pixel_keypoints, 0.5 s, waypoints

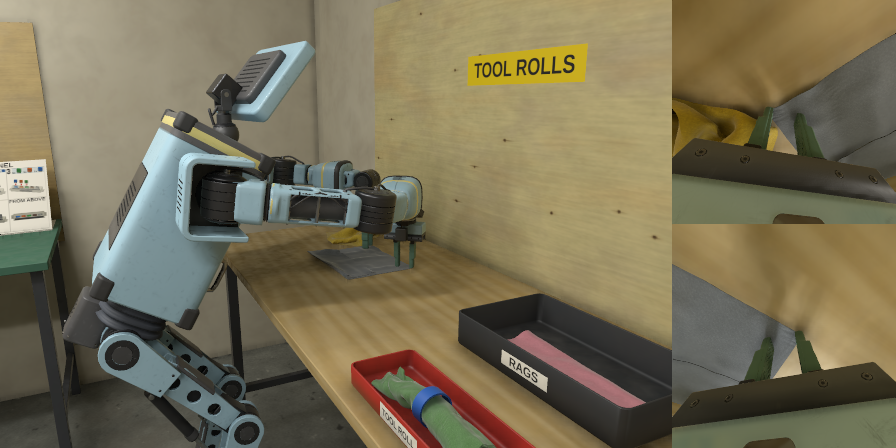R 200 113 1565, 3 97 24, 92 7 -38, 31. L 104 64 1775, 2 97 23, -37 23 -90, 31. Base. Camera 501, -2 -97 -24

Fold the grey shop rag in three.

R567500501560558500575560502 L530477501 B500500500
